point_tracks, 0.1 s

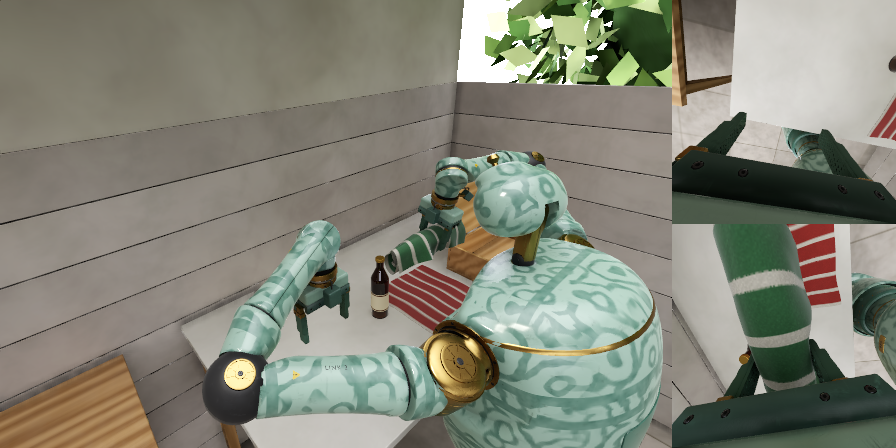R 277 44 1007, -8 82 57, 62 49 -61, 62. L -24 219 764, 6 89 45, 76 -33 56, 100. Base. Camera 827, -5 -90 -44
0: (441.5, 203.0, 0.938)
1: (420.1, 231.3, 1.032)
2: (442.5, 245.8, 0.982)
10: (320.1, 278.1, 0.711)
11: (344.7, 310.3, 0.798)
12: (301.8, 337.0, 0.731)
base: (0.000, 0.000, 0.000)

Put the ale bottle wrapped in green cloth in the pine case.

0: (441.7, 202.4, 0.937)
1: (421.5, 231.5, 1.028)
2: (441.4, 244.4, 0.983)
10: (320.2, 278.1, 0.711)
11: (344.8, 310.3, 0.798)
12: (301.9, 337.0, 0.731)
base: (0.000, -0.006, 0.000)
